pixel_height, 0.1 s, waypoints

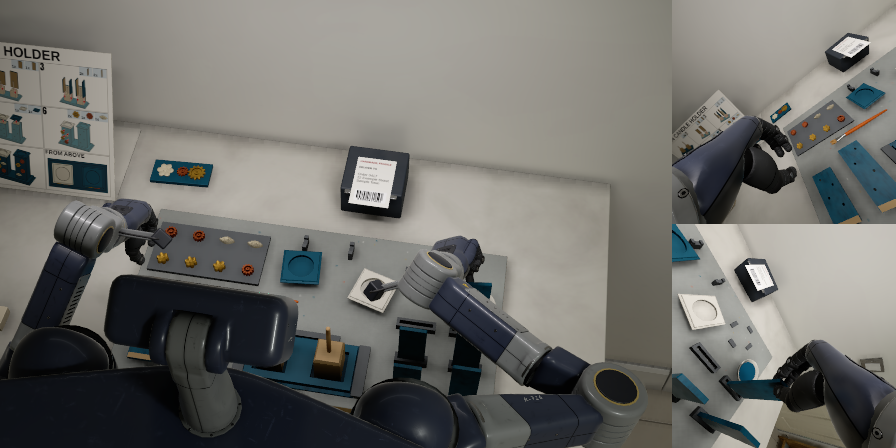R 185 1434 907, 42 91 0, 1 -1 100, 0, tips 15 37 124, 23 52 126, 4 52 125, -10 40 59, -20 37 55. L -345 1396 958, 1 100 -1, -18 0 -98, 22, tips 15 -28 125, 23 -65 125, 6 -65 125, -10 -40 67, -21 -39 60. Base. Camera 1621, -1 81 58, 100 2 0

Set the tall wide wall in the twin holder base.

R453280197501465501500t502528487i497486494m501488494r500500500l501500501 L142248225501500500501t500500500i500500501m500500500r500500499l500500500 B501500500
